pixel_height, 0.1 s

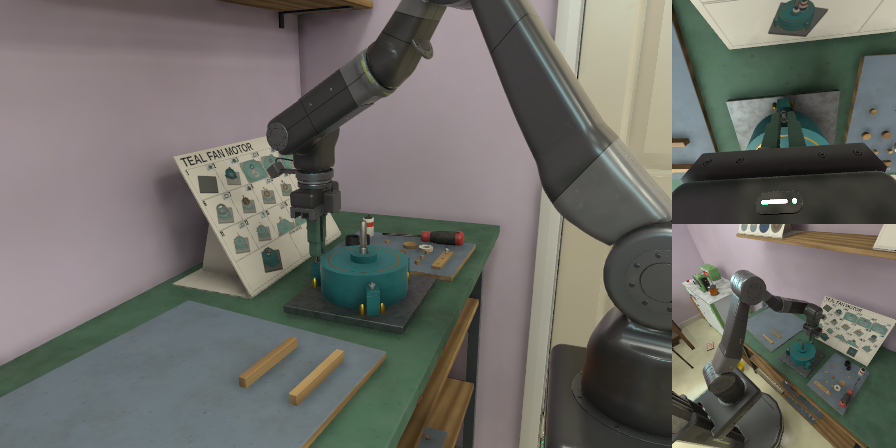R -44 315 916, 0 100 2, 42 -2 91, 10. Base. Camera 403, -1 28 96, 100 3 0

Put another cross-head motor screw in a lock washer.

R317249084500500500490 B500500500
